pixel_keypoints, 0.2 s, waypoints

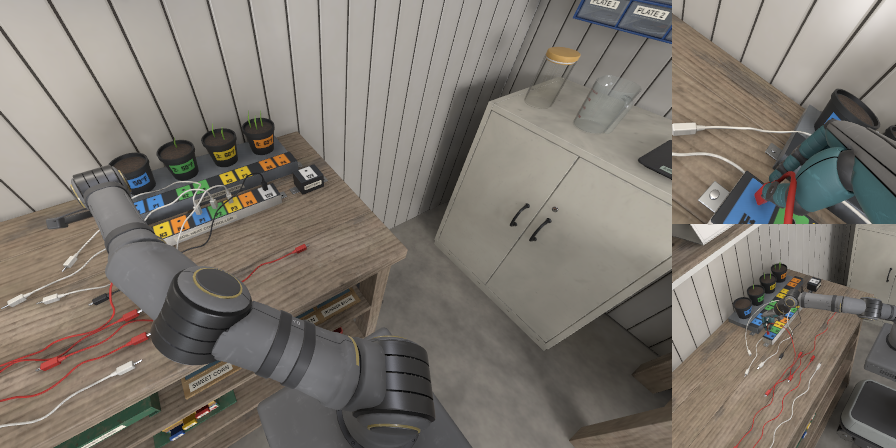R -486 14 660, -21 73 65, -51 -65 56, 0, tips 13 31 104, 14 45 106, 6 37 55. Base. Head -30 49. Camera 571, 0 -66 -75

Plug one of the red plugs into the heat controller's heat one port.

R270451521286519518285510518t500507498i501493497m500500500 B500500500
